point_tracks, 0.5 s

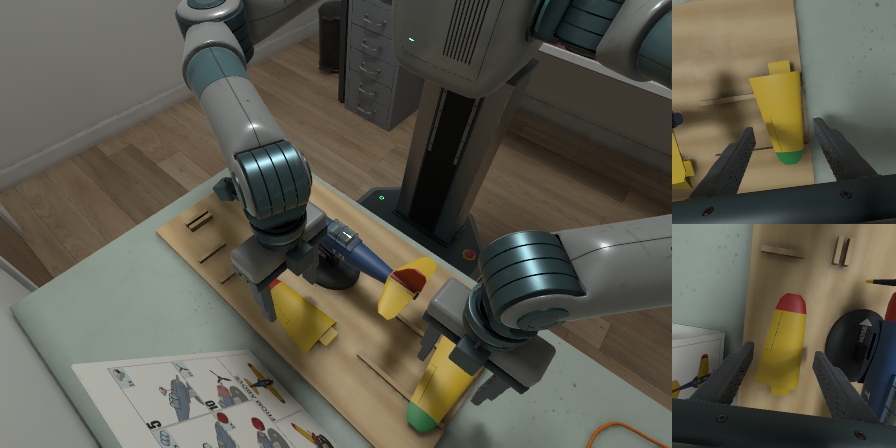R -74 112 621, -2 62 79, 67 -58 47, 78. L 164 208 544, -2 62 79, 74 54 -40, 78. Base. Camera 1427, 2 -62 -79
0: (282.3, 250.7, 0.527)
1: (265.7, 313.8, 0.598)
2: (310.1, 273.2, 0.645)
10: (477.9, 338.7, 0.450)
11: (482.3, 396.0, 0.525)
12: (422.5, 347.9, 0.564)
base: (0.000, 0.000, 0.000)

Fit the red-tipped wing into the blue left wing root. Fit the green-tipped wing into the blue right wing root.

0: (283.3, 255.9, 0.538)
1: (266.8, 317.1, 0.609)
2: (310.5, 277.1, 0.655)
10: (473.7, 342.3, 0.460)
11: (478.6, 398.1, 0.535)
12: (420.1, 350.7, 0.574)
